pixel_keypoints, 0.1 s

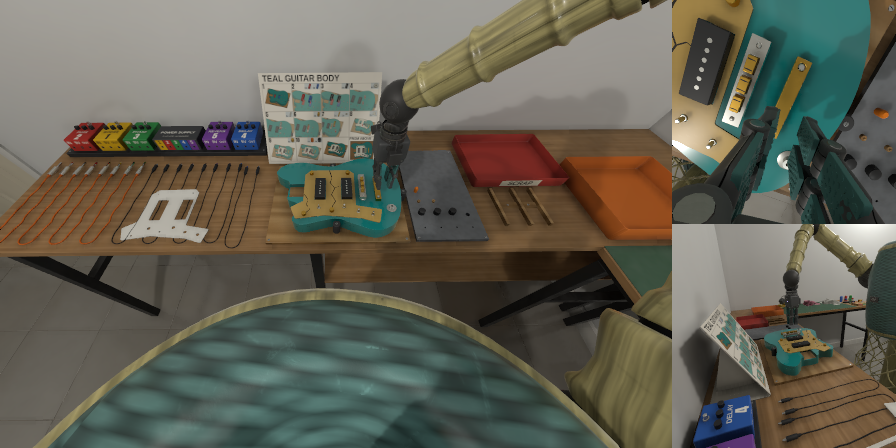R 140 -133 710, 1 57 82, 99 -12 7, 21. Base. Head 7 55. Camera 635, 0 -57 -82

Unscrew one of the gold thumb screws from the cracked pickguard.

R538387484526436492540441478 B500500500 E500500
